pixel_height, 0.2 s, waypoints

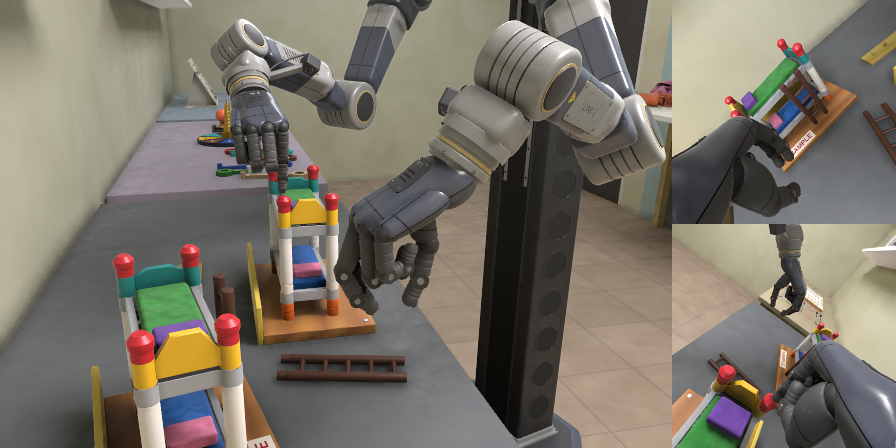R -80 204 788, 13 98 -18, 23 -21 -95, 0, tips 21 44 80, 18 46 124, 6 43 74, -10 40 66, -22 39 59. L 49 242 511, 1 100 0, 99 -1 17, 25, tips 15 -27 124, 23 -67 126, 7 -67 125, -10 -40 66, -21 -39 59. Base. Camera 426, 0 32 95, 100 1 0

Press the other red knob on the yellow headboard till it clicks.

R280180227500500500500t501500500i500501500m500500500r500500501l500500500 L390293184500500500501t500501500i501499500r500500500l500500500 B500500500
